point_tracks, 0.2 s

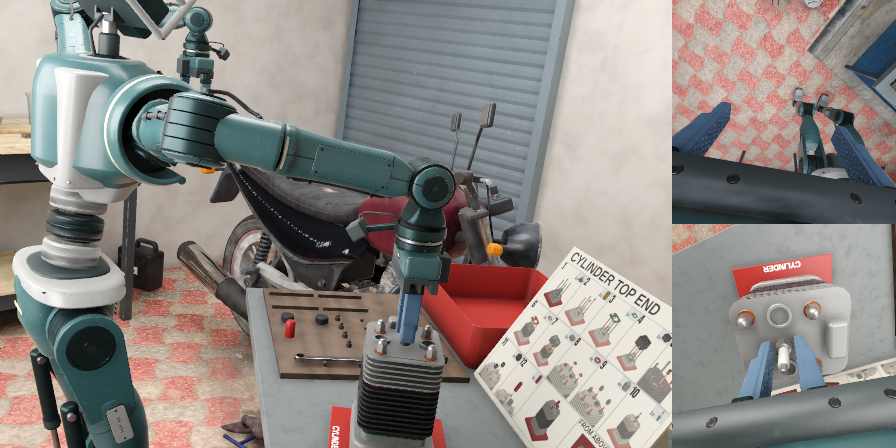R 97 146 999, -11 96 26, -5 -26 96, 23. L -358 -299 1807, -11 96 26, 56 28 -78, 110. Base. Camera 592, 12 -96 -26
0: (416.9, 246.1, 0.968)
1: (407.1, 334.6, 0.978)
2: (402.6, 322.0, 1.019)
10: (195.6, 55.8, 1.776)
11: (203.4, 108.3, 1.756)
12: (182.3, 100.6, 1.857)
base: (0.000, 0.000, 0.000)

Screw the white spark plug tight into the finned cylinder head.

0: (417.3, 245.9, 0.968)
1: (414.6, 334.2, 0.981)
2: (395.9, 322.0, 1.016)
10: (195.6, 55.7, 1.775)
11: (203.4, 108.2, 1.756)
12: (182.3, 100.6, 1.857)
